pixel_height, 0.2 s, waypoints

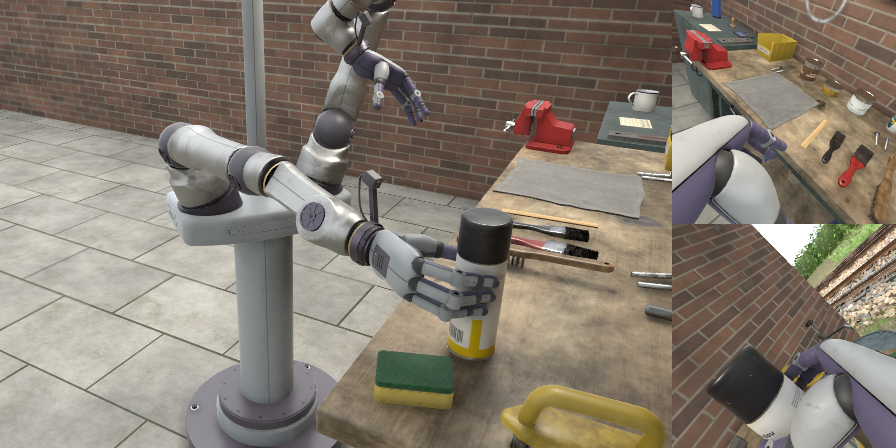R 199 351 643, 99 11 -10, -10 -1 -99, 58, tips 16 15 137, 26 90 138, 6 90 138, -15 91 134. L 147 260 1212, 22 68 -70, -84 -24 -49, 106, tips 17 12 136, 28 -115 137, 6 -116 138, -18 -116 134. Camera 473, 1 41 91, 100 -3 0

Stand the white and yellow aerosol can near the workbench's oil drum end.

R479276117499500500485t503530495i499484498m500490498r500496500 L399108214
